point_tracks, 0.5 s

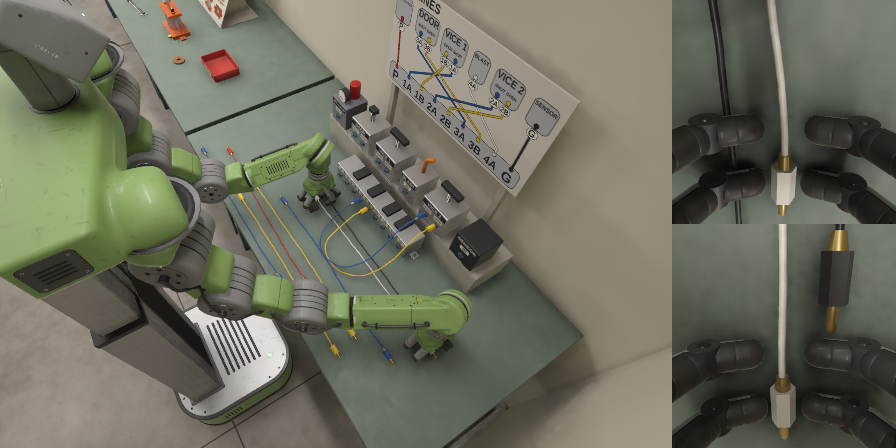R 237 320 1049, -2 54 84, 84 -45 30, 21, tips 19 -18 130, 18 19 130, -18 18 130, -18 -18 130. L -54 -67 1289, -2 53 84, -88 39 -27, 21, tips 19 18 130, 18 -19 130, -18 -18 130, -18 18 130. Base. Camera 1049, 2 -54 -84
0: (434.5, 329.6, 0.948)
1: (418.1, 347.7, 1.043)
2: (430.0, 339.3, 1.055)
3: (0.019, -0.018, 0.130)
4: (0.018, 0.019, 0.130)
5: (-0.018, 0.018, 0.130)
6: (-0.018, -0.018, 0.130)
10: (317.7, 179.5, 1.188)
11: (312.9, 204.9, 1.284)
12: (324.0, 200.2, 1.295)
13: (0.019, 0.018, 0.130)
14: (0.018, -0.019, 0.130)
15: (-0.018, -0.018, 0.130)
16: (-0.018, 0.018, 0.130)
base: (0.000, 0.000, 0.000)

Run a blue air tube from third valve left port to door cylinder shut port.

0: (434.1, 329.9, 0.950)
1: (419.2, 346.8, 1.047)
2: (428.1, 340.6, 1.056)
3: (0.019, -0.013, 0.131)
4: (0.018, 0.013, 0.131)
5: (-0.018, 0.012, 0.130)
6: (-0.018, -0.013, 0.131)
10: (317.7, 180.2, 1.191)
11: (314.0, 205.0, 1.288)
12: (322.6, 201.4, 1.296)
13: (0.019, 0.014, 0.130)
14: (0.018, -0.013, 0.130)
15: (-0.018, -0.013, 0.130)
16: (-0.018, 0.013, 0.130)
